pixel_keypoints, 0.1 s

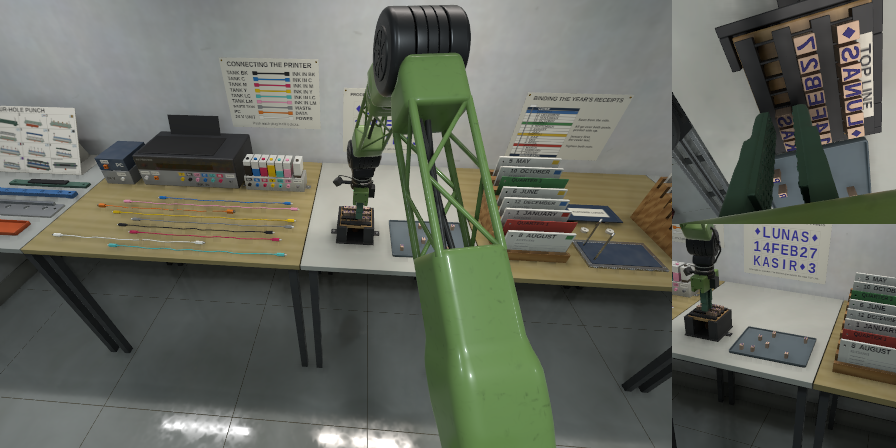R 80 -25 1110, -1 77 64, 8 -64 76, 17. Base. Camera 794, 0 -77 -64

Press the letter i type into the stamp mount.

R534439485532488486532478486
